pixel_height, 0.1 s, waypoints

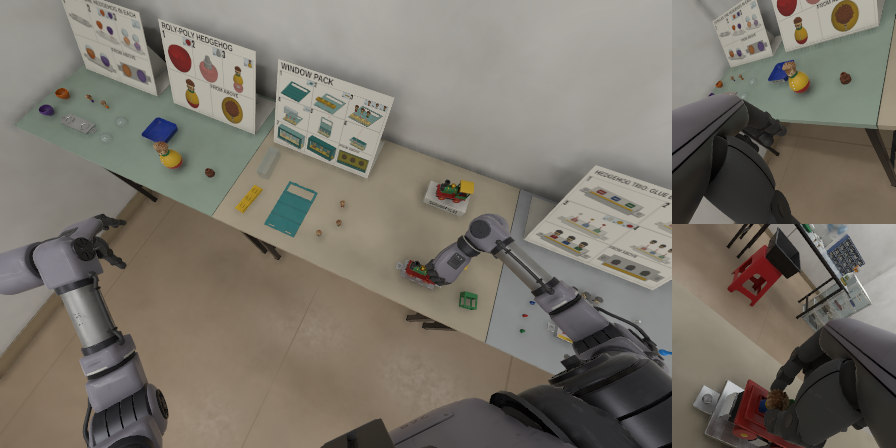R 307 809 147, -24 97 6, -55 -9 -83, 6, tips 15 31 124, 22 60 125, 5 44 70, -11 41 62, -27 39 57. L -552 631 192, 0 100 0, 37 0 -93, 96, tips 15 12 123, 26 -106 124, 5 -106 125, -16 -106 122, -40 -102 103. Base. Camera 882, 0 93 36, 100 0 0

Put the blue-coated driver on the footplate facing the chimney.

R433273073500500501504t500498500i500503500m500500501r500500501l500500500 Lt500500500i500500500m500500500r500501500l500500500 B500500500
